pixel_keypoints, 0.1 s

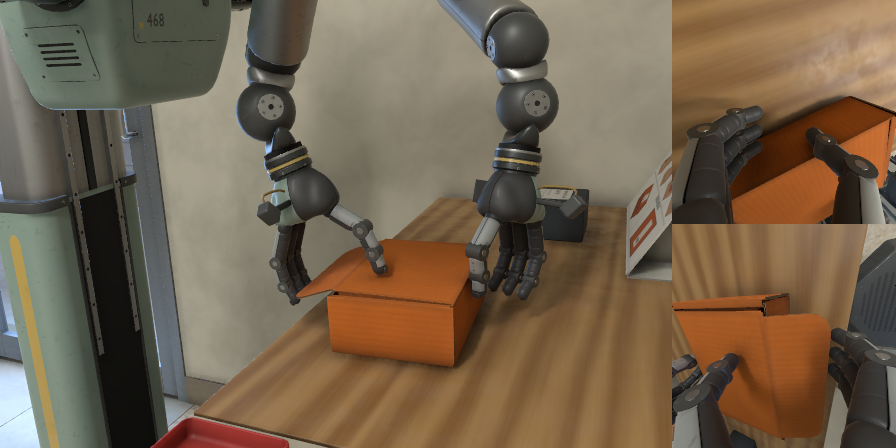R 1 68 839, 39 91 12, -84 30 45, 105, tips 0 -63 145, 23 60 146, 0 60 146, -23 60 147. L 210 78 827, -14 98 11, -73 -3 -69, 50, tips 0 35 145, 23 -33 147, 0 -33 147, -23 -33 147. Base. Camera 1135, -5 -96 -28

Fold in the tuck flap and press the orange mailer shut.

R462451501537556501462593499t500501500i500500500m500499500r500499500 L673453499643588501671586498t500499499i500500500m500500500r500500500 B500500500
